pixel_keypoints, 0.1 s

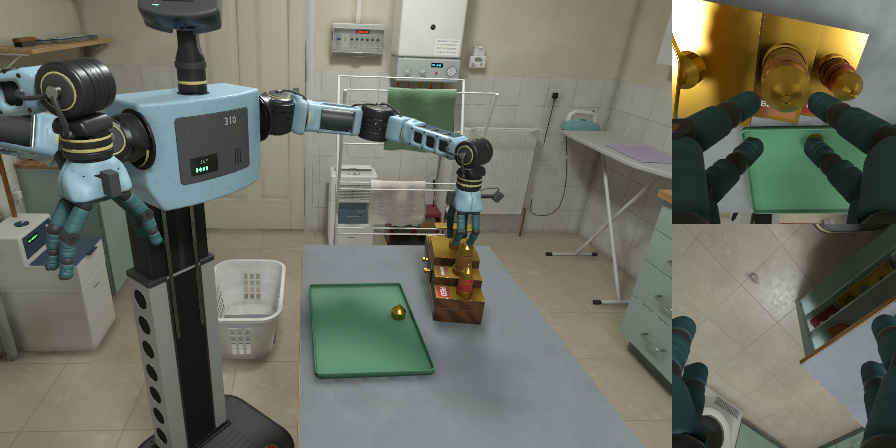R -324 34 665, -4 91 41, 60 -31 73, 112, tips 19 -66 131, 19 66 131, -19 66 131, -19 -66 131. L 316 34 1197, -3 91 41, 6 41 -91, 30, tips 18 23 131, 19 -23 131, -19 -23 131, -19 23 131. Base. Camera 707, 4 -91 -41

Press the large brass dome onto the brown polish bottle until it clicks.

R257413500224560500313512500 L629454500624524507620515493t500493499i500509498m500510498r500490498
